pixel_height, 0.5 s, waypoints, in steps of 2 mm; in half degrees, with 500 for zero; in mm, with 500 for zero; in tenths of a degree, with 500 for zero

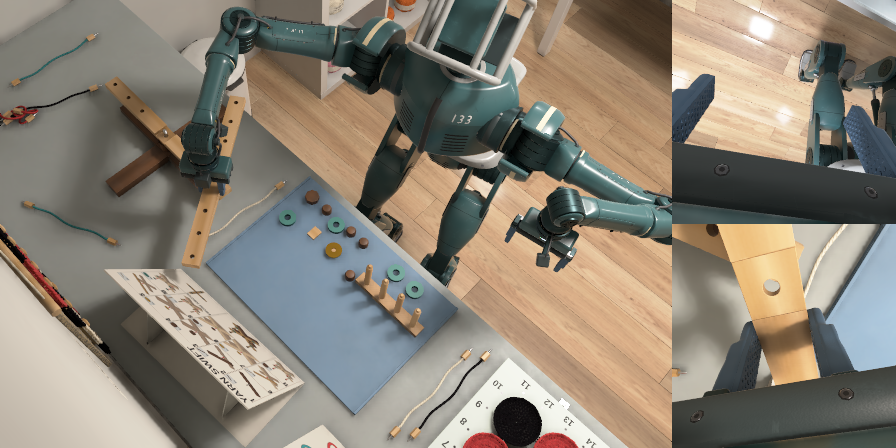R -256 1428 806, -1 100 -1, 99 0 -15, 40. L 472 1340 610, 0 100 1, -82 0 57, 110. Base. Camera 2370, 3 89 45, 100 -3 0

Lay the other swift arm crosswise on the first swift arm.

R159138468500558500489 L533250515 B500500500
